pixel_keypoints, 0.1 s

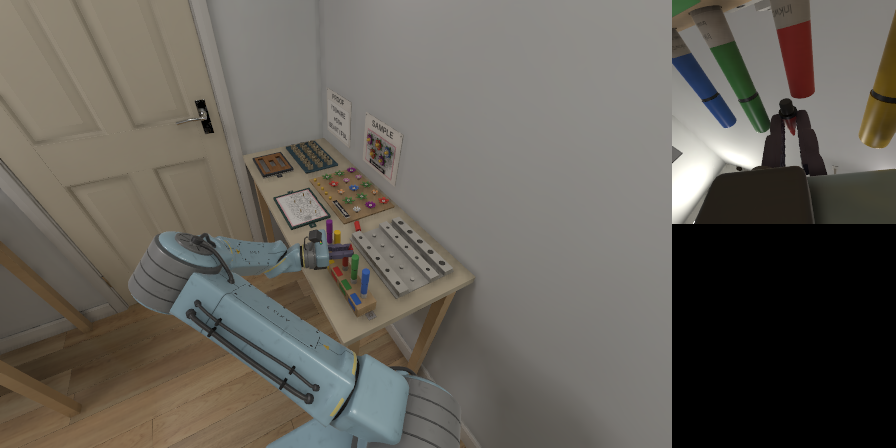R 32 74 752, 99 -9 9, -13 -66 74, 13. Camera 664, 0 -75 -66

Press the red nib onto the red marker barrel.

R466547500512545504510536496
